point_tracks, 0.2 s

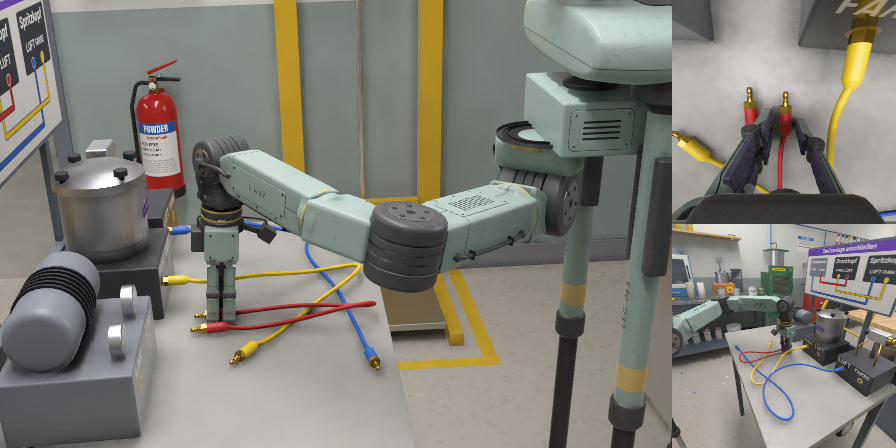R -186 131 1341, -6 93 37, -14 -37 92, 29. Base. Camera 1503, -3 -92 -38
0: (220.4, 235.4, 1.297)
1: (220.0, 311.0, 1.319)
2: (219.6, 297.0, 1.364)
base: (0.000, 0.000, 0.000)

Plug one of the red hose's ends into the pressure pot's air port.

0: (220.7, 238.3, 1.298)
1: (220.2, 313.8, 1.320)
2: (219.8, 299.5, 1.365)
